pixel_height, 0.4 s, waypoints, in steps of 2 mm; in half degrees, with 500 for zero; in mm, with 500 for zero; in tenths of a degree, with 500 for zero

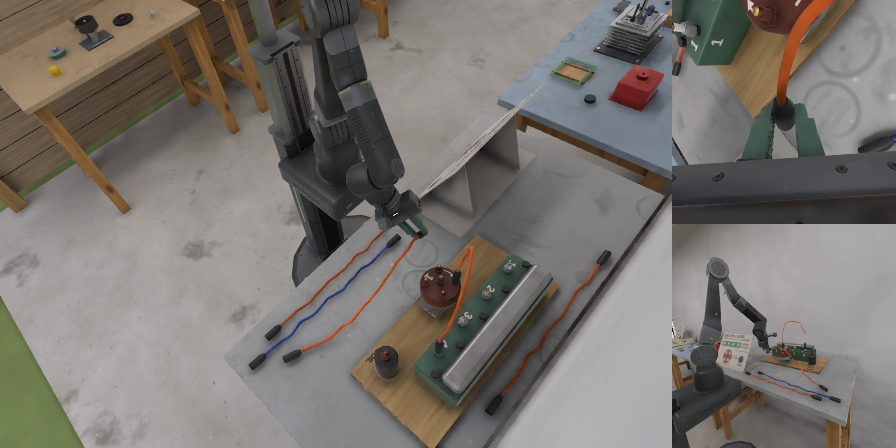R 87 964 655, 55 81 -19, -84 54 -7, 19. Base. Camera 1976, -11 80 59, 99 14 0

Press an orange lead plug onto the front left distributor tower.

R420237512470484499481 B500500500
